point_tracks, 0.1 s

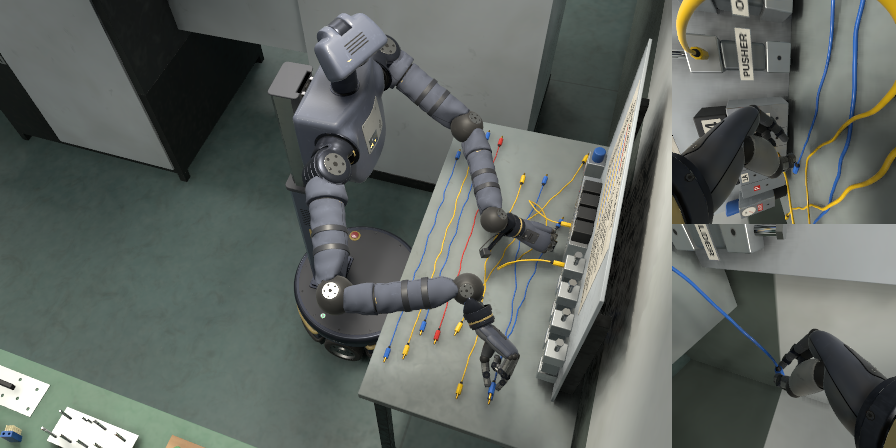R 357 360 1464, -22 97 9, 93 23 -27, 1, tips 15 36 124, 16 59 126, 6 45 63, -10 43 56, -22 42 51. L 611 46 1889, 56 -6 82, -72 -53 45, 10, tips 15 -29 124, 15 -65 125, 6 -43 74, -10 -40 66, -21 -39 60. Base. Camera 1689, -11 -56 -82
0: (505.3, 331.4, 1.452)
1: (487.9, 380.7, 1.467)
2: (497.2, 383.5, 1.461)
3: (0.015, 0.036, 0.124)
4: (0.016, 0.059, 0.126)
5: (0.006, 0.045, 0.063)
6: (-0.010, 0.043, 0.056)
7: (-0.022, 0.042, 0.051)
10: (531.2, 242.1, 1.790)
11: (539.6, 236.0, 1.896)
12: (548.5, 241.6, 1.882)
13: (0.015, -0.029, 0.124)
14: (0.015, -0.065, 0.125)
15: (0.006, -0.043, 0.074)
16: (-0.010, -0.040, 0.066)
17: (-0.021, -0.039, 0.060)
base: (0.000, 0.000, 0.000)

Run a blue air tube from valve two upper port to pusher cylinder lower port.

0: (507.3, 344.5, 1.435)
1: (490.7, 394.6, 1.449)
2: (499.7, 397.2, 1.443)
3: (0.016, 0.050, 0.119)
4: (0.018, 0.044, 0.121)
5: (0.006, 0.045, 0.064)
7: (-0.022, 0.041, 0.052)
10: (531.7, 243.0, 1.789)
11: (539.7, 236.7, 1.895)
12: (548.9, 242.3, 1.881)
